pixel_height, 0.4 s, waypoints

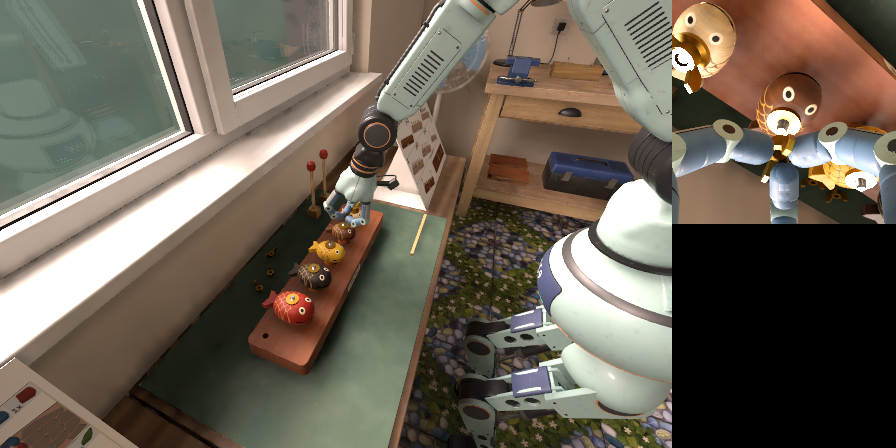R 17 463 598, -25 96 11, -27 4 -96, 10, tips 0 -16 133, 10 6 132, -10 6 132. Base. Camera 592, -1 63 78, 100 1 0

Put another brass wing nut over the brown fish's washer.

R342217127509500494490t500506496i493494494m506494495 B500500500
